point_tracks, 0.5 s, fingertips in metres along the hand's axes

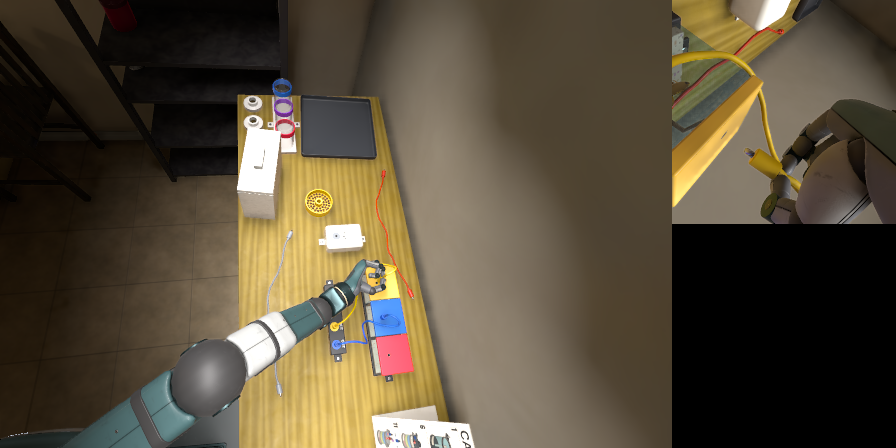R 146 149 900, 95 14 27, 1 -92 40, 0, tips 18 37 105, 20 52 107, 6 45 63. Base. Camera 1818, 14 -39 -91
0: (346.7, 272.0, 0.867)
1: (387.0, 279.5, 0.896)
2: (386.6, 272.5, 0.904)
3 thumb: (0.018, 0.037, 0.105)
4 index: (0.020, 0.052, 0.107)
5 middle: (0.006, 0.045, 0.063)
base: (0.000, 0.000, 0.000)

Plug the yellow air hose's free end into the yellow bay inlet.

0: (345.3, 274.0, 0.883)
1: (385.3, 280.8, 0.910)
2: (385.0, 273.9, 0.918)
3 thumb: (0.020, 0.052, 0.096)
4 index: (0.022, 0.037, 0.096)
